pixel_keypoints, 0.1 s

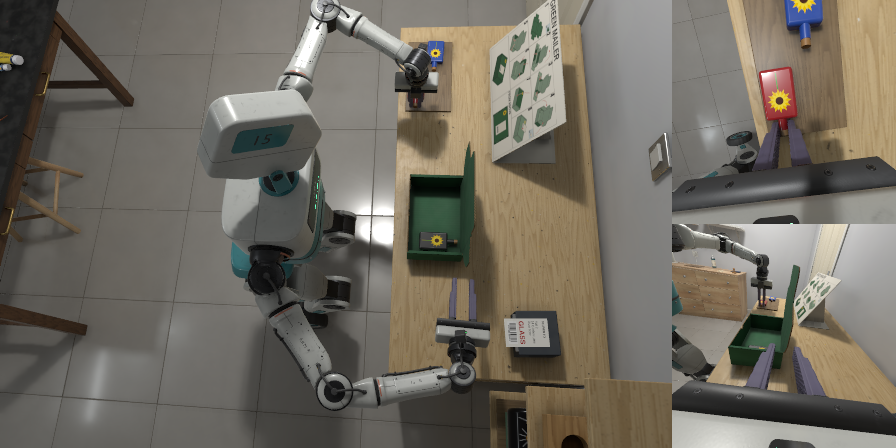R 336 160 1429, 15 -78 60, 99 8 -15, 33. L 261 -398 1775, 12 23 97, 99 6 -14, 16. Base. Camera 1606, -11 -31 -94

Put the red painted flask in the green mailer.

R624649500 L579293500581319501574318500 B500500500
